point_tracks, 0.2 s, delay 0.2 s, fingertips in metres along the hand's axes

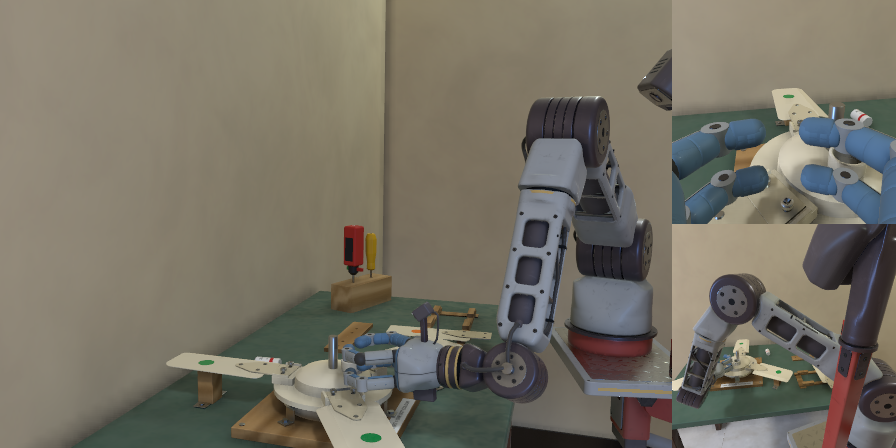R 22 204 1026, -88 1 47, 47 -12 87, 21, tips 18 -19 131, 18 18 131, -18 19 131, -18 -19 131. Base. Camera 1264, 0 -99 -13
0: (423.2, 363.4, 0.969)
1: (343.1, 360.2, 1.008)
2: (355.2, 352.4, 1.044)
3 thumb: (0.018, -0.019, 0.131)
4 index: (0.018, 0.018, 0.131)
5 middle: (-0.018, 0.019, 0.131)
6 ring: (-0.018, -0.019, 0.131)
base: (0.000, 0.000, 0.000)

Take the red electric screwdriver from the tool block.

0: (423.9, 335.9, 0.964)
1: (343.5, 333.8, 1.003)
2: (355.6, 326.8, 1.039)
3 thumb: (0.018, -0.018, 0.131)
4 index: (0.018, 0.017, 0.131)
6 ring: (-0.018, -0.018, 0.130)
